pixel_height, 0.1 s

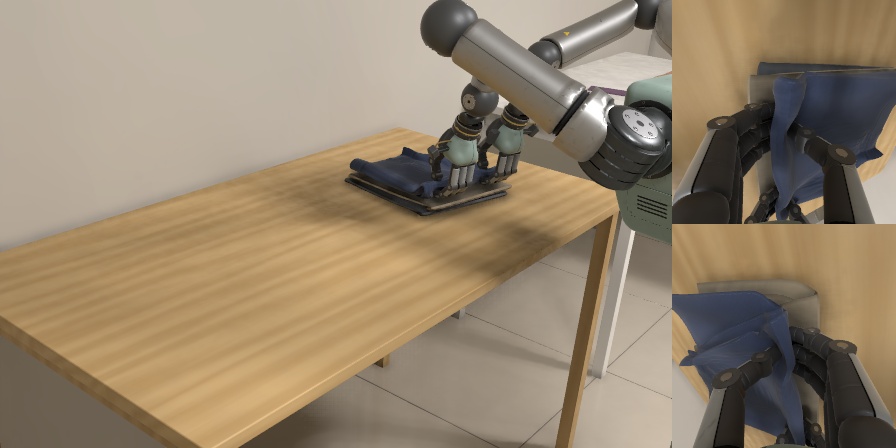R 390 663 1909, -23 93 28, 57 36 -74, 8, tips 0 -12 144, 23 11 146, 0 14 146, -23 13 146. L 271 661 1804, -21 94 28, -57 -35 74, 9, tips 0 11 143, 23 -14 145, 0 -15 146, -23 -14 145. Base. Camera 721, 2 39 92, 100 -6 0

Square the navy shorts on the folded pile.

R487173059506500504493t500506498i500499500m500496499r500497499 L441186059505500505491t500495498i500502499m500504499r500501499
